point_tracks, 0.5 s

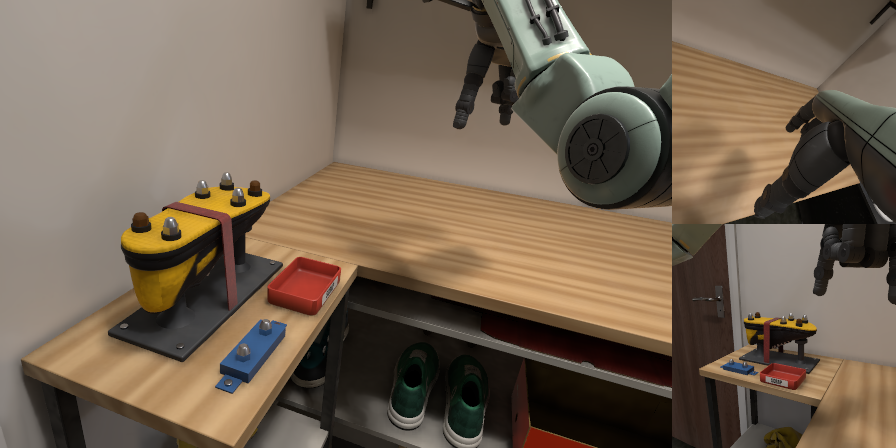R 251 -179 717, -10 90 43, 80 -18 57, 75, tips 20 -10 148, 20 116 150, 8 53 90, -13 48 80. Camera 386, 9 -92 -39
0: (504.2, 38.6, 0.666)
1: (467.3, 117.2, 0.690)
2: (501.2, 115.0, 0.744)
3: (0.020, -0.010, 0.148)
4: (0.020, 0.116, 0.150)
5: (0.008, 0.053, 0.090)
6: (-0.013, 0.048, 0.080)

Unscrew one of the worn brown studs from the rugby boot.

0: (448.9, 51.2, 0.629)
1: (412.5, 129.8, 0.680)
2: (435.7, 122.7, 0.721)
3: (0.020, 0.012, 0.149)
4: (0.020, 0.097, 0.150)
6: (-0.013, 0.049, 0.081)
